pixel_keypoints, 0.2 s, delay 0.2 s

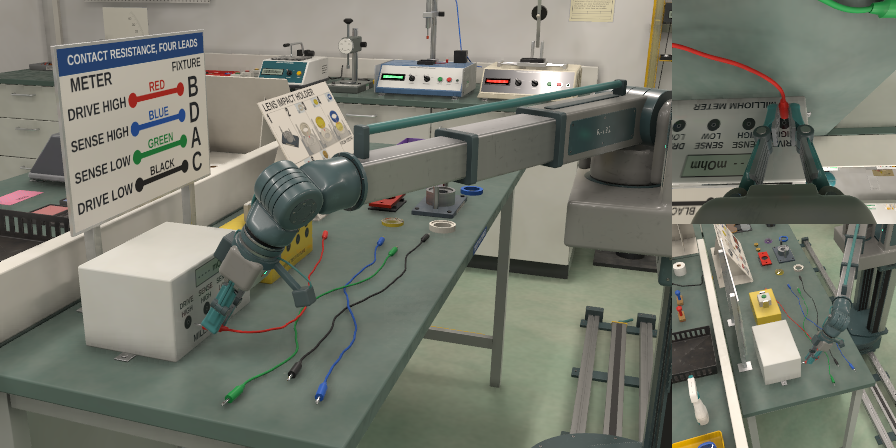R -172 136 1123, -48 77 43, -35 28 -90, 11. Base. Camera 530, 0 -95 -30

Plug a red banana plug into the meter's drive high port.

R412543504380632500374640508
